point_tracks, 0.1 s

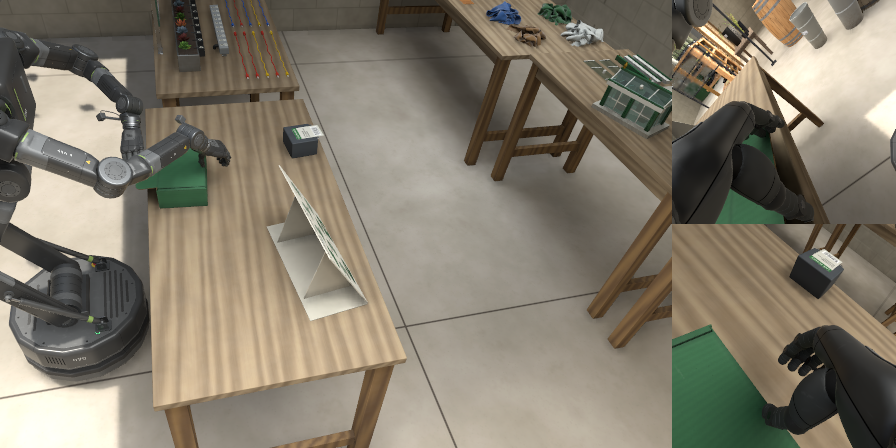R -452 -227 1939, -27 55 79, 77 -37 52, 51, tips 16 13 124, 21 79 125, 4 79 125, -13 80 122, -28 82 109. L -725 -200 1910, 3 84 54, -15 -53 83, 96, tips 15 10 123, 21 -102 125, 4 -104 125, -12 -104 121, -28 -103 103. Base. Camera 1324, 9 -71 -70
0: (213.5, 138.3, 1.843)
1: (201.8, 163.6, 1.920)
2: (219.3, 157.5, 1.957)
3: (0.016, 0.013, 0.124)
4: (0.021, 0.079, 0.125)
5: (0.004, 0.079, 0.125)
6: (-0.013, 0.080, 0.122)
7: (-0.028, 0.082, 0.109)
10: (124.0, 136.1, 1.845)
11: (135.1, 160.2, 1.959)
12: (129.5, 174.6, 1.862)
13: (0.015, 0.010, 0.123)
14: (0.021, -0.102, 0.125)
15: (0.004, -0.104, 0.125)
16: (-0.012, -0.104, 0.121)
17: (-0.028, -0.103, 0.103)
base: (0.000, 0.000, 0.000)

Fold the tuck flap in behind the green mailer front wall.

0: (213.2, 140.0, 1.848)
1: (201.7, 165.2, 1.925)
2: (218.7, 159.2, 1.961)
3: (0.015, 0.014, 0.124)
4: (0.021, 0.080, 0.125)
7: (-0.028, 0.081, 0.109)
10: (124.7, 142.3, 1.864)
11: (139.0, 165.2, 1.979)
12: (132.5, 180.0, 1.882)
14: (0.021, -0.104, 0.125)
16: (-0.013, -0.103, 0.122)
